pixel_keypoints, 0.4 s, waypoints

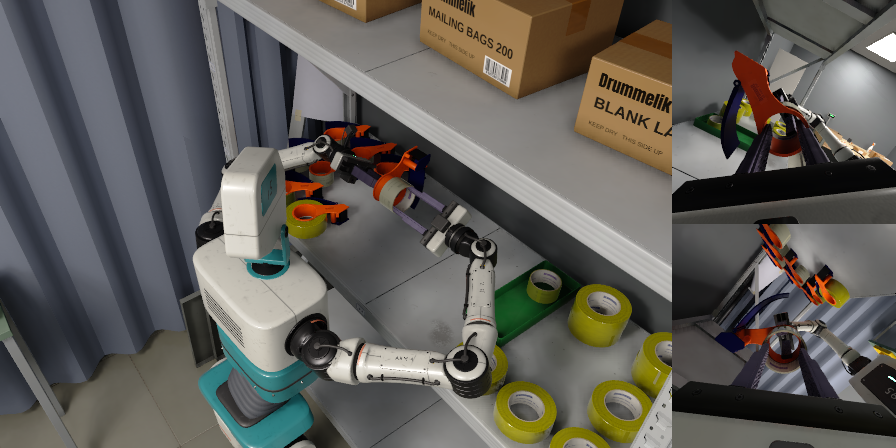R 176 -58 1602, -63 -50 60, -62 78 0, 55. L 138 -88 1639, 64 50 -59, -65 -7 -76, 44. Base. Camera 1301, -3 -75 -66

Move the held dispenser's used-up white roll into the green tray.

R609504493586447494564488494 L519411505540439503557444509 B500500500
